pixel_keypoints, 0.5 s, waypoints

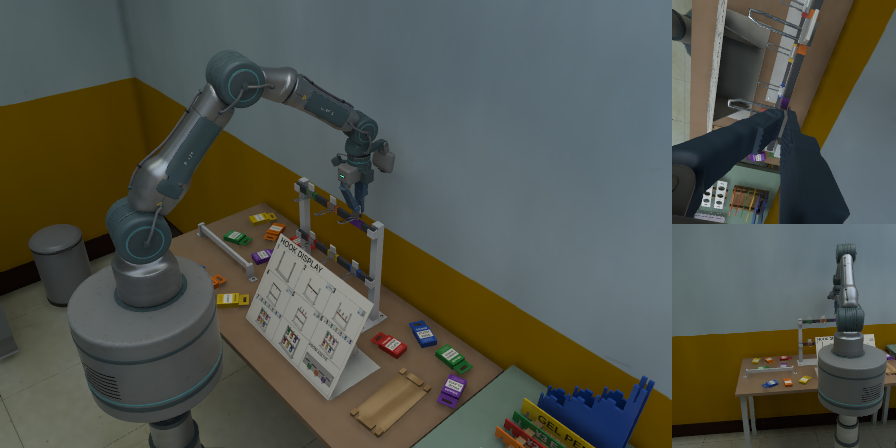R 62 -47 1626, 0 82 57, 75 -37 54, 3. Base. Camera 1240, 1 -84 -55

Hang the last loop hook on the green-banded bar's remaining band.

R521425504519481505523479503 B500500500
